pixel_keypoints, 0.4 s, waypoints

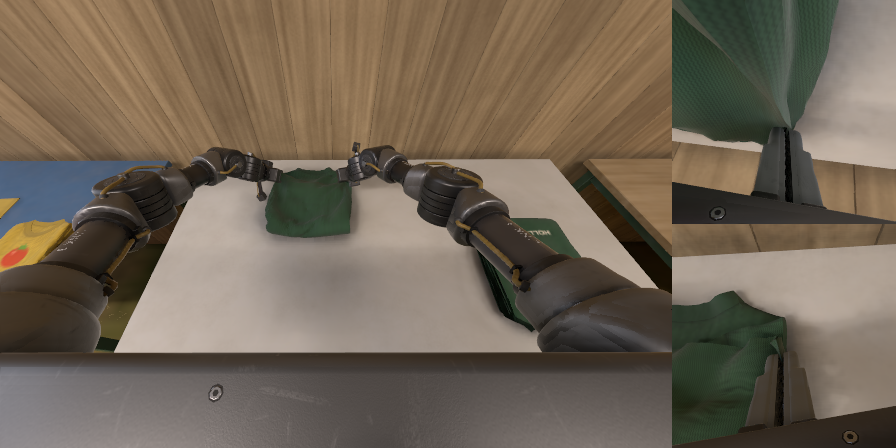R 44 -186 890, -16 -7 98, 97 -20 15, 3. L -236 -186 889, 16 -8 98, -97 -19 14, 2. Base. Head 0 55. Camera 659, 0 -57 -82

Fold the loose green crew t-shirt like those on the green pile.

R517422500506430499514428501 L425422500438428499441429501 B500500500
